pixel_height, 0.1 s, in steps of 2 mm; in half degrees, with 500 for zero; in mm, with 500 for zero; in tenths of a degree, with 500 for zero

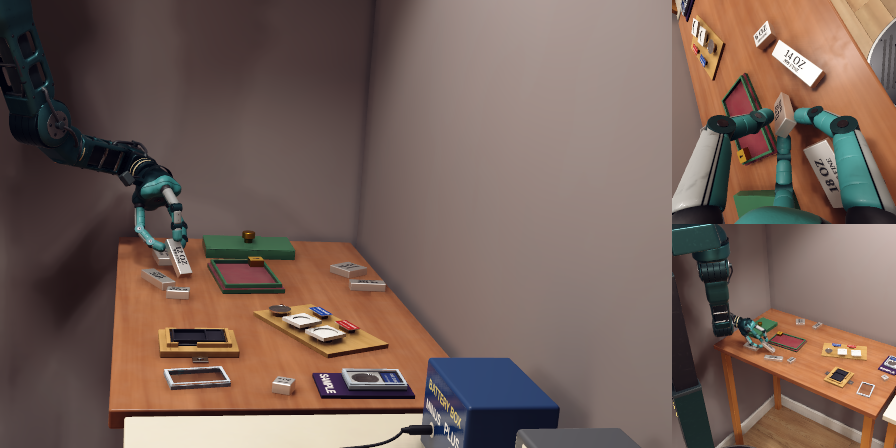R -288 471 1897, 41 74 -54, -45 67 59, 30, tips 0 -23 153, 20 12 153, -20 12 152. Base. Camera 1393, 2 21 98, 100 -7 0

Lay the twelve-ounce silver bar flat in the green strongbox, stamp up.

R171239461500500500497t500500500i498499499m501499500 B500500500
